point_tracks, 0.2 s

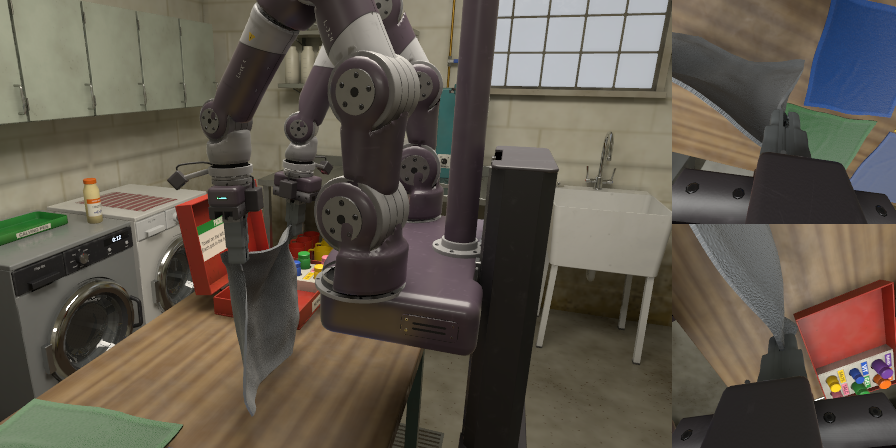R -92 11 1082, -9 95 30, -86 -23 45, 3. L -164 52 823, 4 97 25, -15 26 -95, 4. Base. Camera 623, 1 -96 -29
0: (297.2, 174.9, 1.046)
1: (297.7, 229.2, 1.077)
2: (289.1, 226.8, 1.087)
10: (231.2, 183.6, 0.792)
11: (235.1, 256.2, 0.811)
12: (240.0, 251.7, 0.834)
base: (0.000, 0.000, 0.000)

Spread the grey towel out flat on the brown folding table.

0: (304.6, 171.1, 1.036)
1: (310.3, 225.8, 1.066)
2: (302.1, 224.7, 1.075)
10: (241.6, 190.2, 0.784)
11: (248.1, 263.4, 0.801)
12: (252.4, 259.7, 0.820)
